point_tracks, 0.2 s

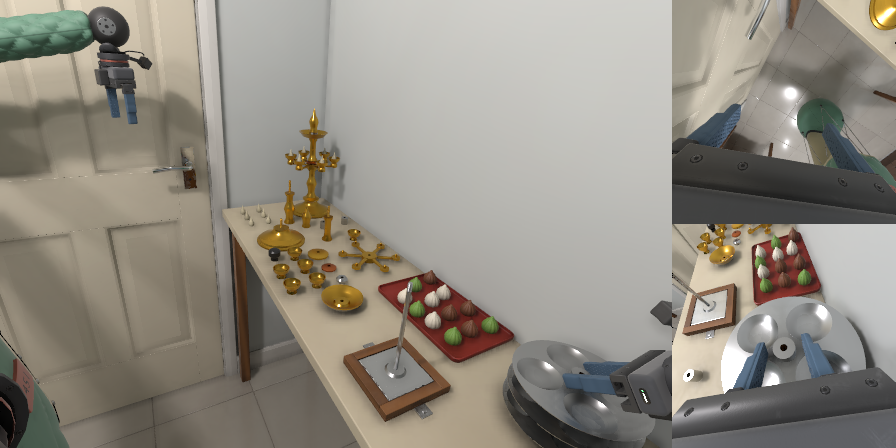R 383 234 560, -40 29 87, 88 -14 46, 46. L -565 -287 963, -7 91 40, 73 32 -60, 110. Base. Camera 521, 6 -91 -40
0: (678.0, 380.7, 0.456)
1: (570.5, 381.3, 0.545)
2: (594.7, 367.3, 0.575)
10: (114.4, 66.0, 0.915)
11: (132.2, 118.5, 0.924)
12: (113.7, 111.8, 1.003)
base: (0.000, 0.000, 0.000)

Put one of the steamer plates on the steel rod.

0: (678.2, 381.3, 0.455)
1: (578.3, 377.2, 0.553)
2: (587.9, 371.6, 0.565)
10: (114.5, 65.9, 0.915)
11: (132.2, 118.5, 0.924)
12: (113.8, 111.7, 1.002)
